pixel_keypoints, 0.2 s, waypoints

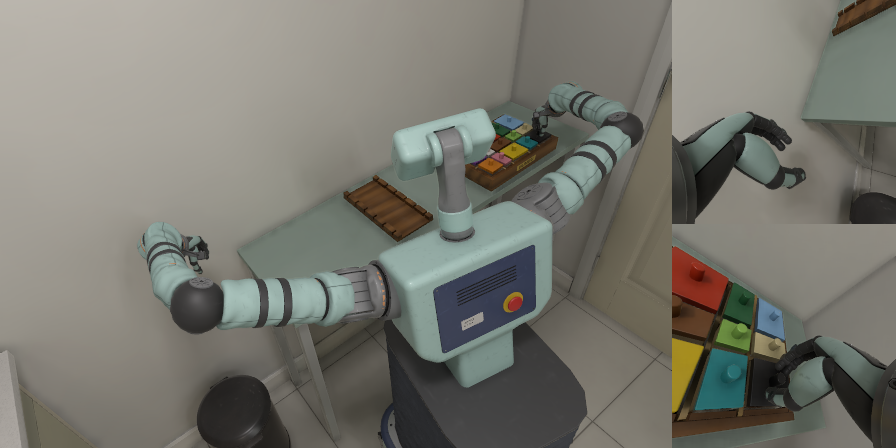R 680 -311 1532, 14 72 68, -3 -68 73, 27, tips 13 21 104, 20 60 105, 6 61 105. L -348 101 1187, 13 72 68, 0 68 -73, 35, tips 13 -15 104, 20 -63 105, 5 -64 105. Base. Camera 978, -13 -72 -68

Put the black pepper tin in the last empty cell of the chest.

R707311500704369494697351505t499488500i500511500m500509500 L349507500363571497368543502t500500501i500500500m500500500 B500500500
